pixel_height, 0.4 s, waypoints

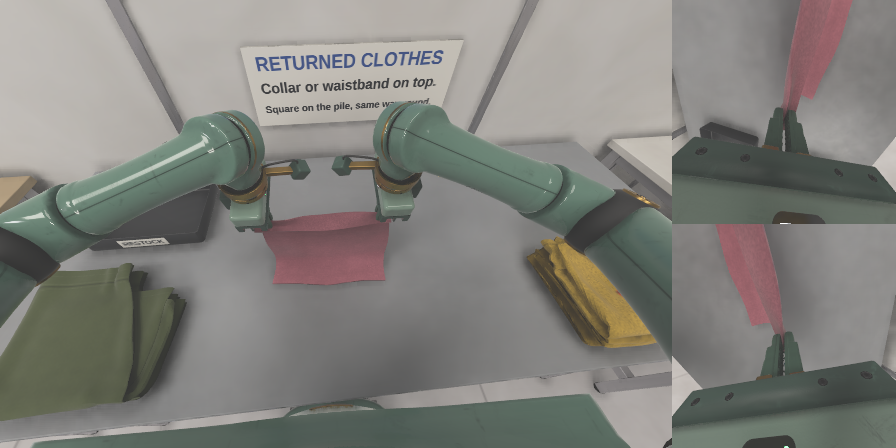R 91 385 331, -1 97 23, -7 -24 97, 4. L -138 388 312, -1 97 23, 6 23 -97, 6. Base. Head -4 52. Camera 584, 0 79 62, 100 0 0

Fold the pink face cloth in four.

R376208171499500500497 L270215168499500500502 B500500500
